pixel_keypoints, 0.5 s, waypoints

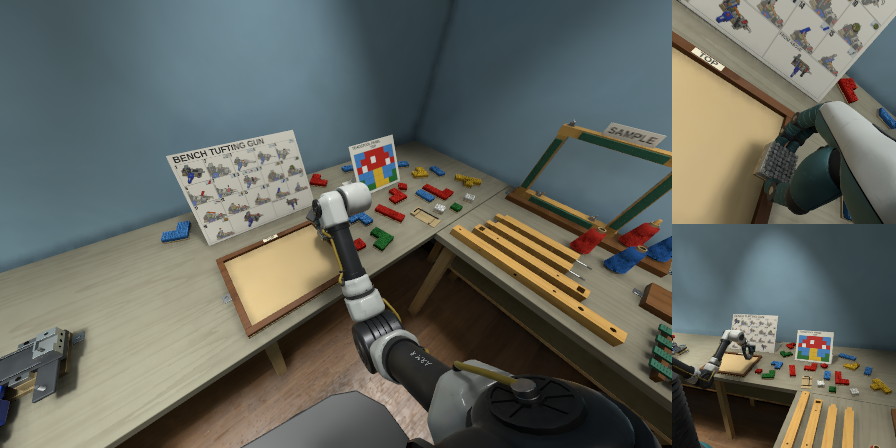R -36 24 726, -5 72 69, -53 -60 60, 34, tips 15 22 124, 23 71 125, 6 71 125, -10 42 56, -22 42 51. Base. Head -26 38. Camera 600, 5 -72 -69

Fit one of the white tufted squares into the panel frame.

R473473498477521505471511491t501515496i499492499m500492497r500500500l501499501
